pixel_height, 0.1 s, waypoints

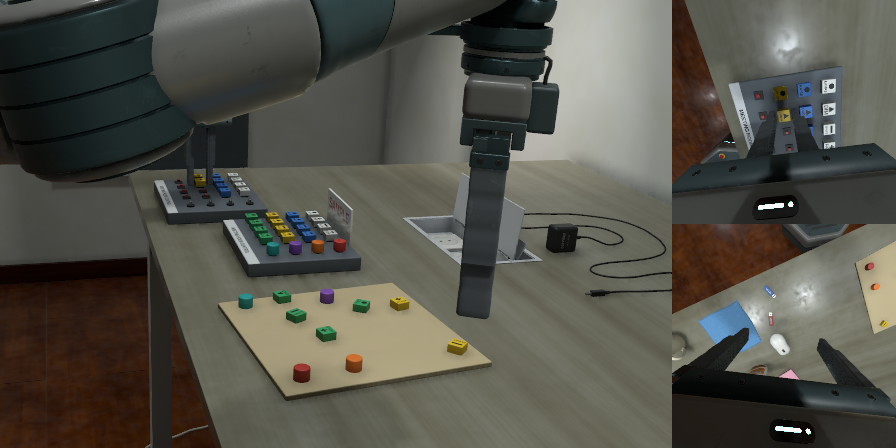R 133 251 672, 0 100 0, 21 0 98, 128. L -267 489 1782, 0 100 0, 95 0 30, 29. Base. Camera 534, 2 31 95, 100 -5 0

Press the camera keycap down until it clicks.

R478269283500500500500 L199170062500500500500 B499500500
